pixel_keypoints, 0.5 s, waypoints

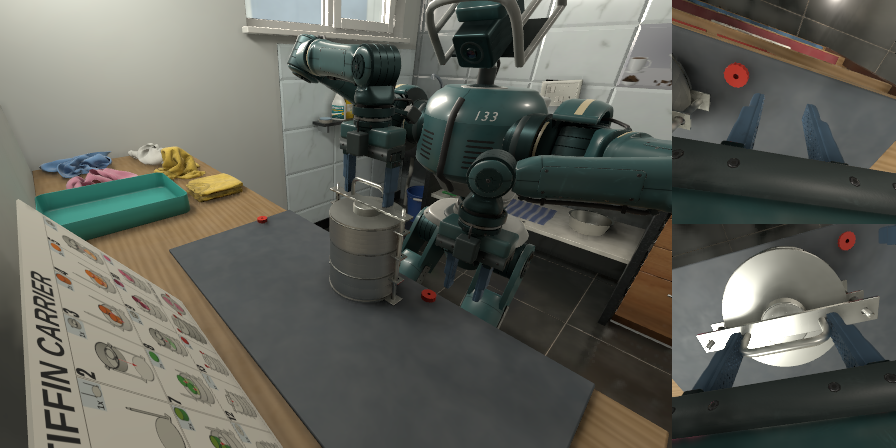R 59 -59 585, -1 88 47, 67 35 -65, 86. L 225 111 558, -1 88 47, 73 33 -60, 42. Base. Camera 433, 1 -88 -47

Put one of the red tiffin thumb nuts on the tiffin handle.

R536344491509431499556459486 L640503500 B500500500
